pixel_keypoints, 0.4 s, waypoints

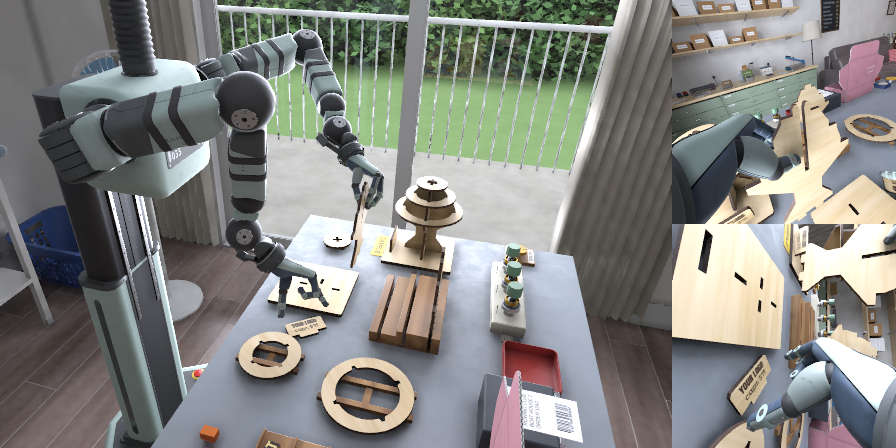R -65 172 1005, 16 98 9, 92 -18 34, 59, tips 12 -11 103, 13 86 105, 6 37 62, -8 33 56. L 64 -46 1088, -14 98 -16, -93 -7 36, 1, tips 14 -31 104, 19 -46 106, 4 -44 104, -10 -41 102. Base. Camera 710, 1 -86 -51

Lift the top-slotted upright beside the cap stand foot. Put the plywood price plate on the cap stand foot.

R458564520449654520487639521t499500500i500503499m500500500r500500500 L534392500524468499531469501t498483493i499509497m500503498r500503499
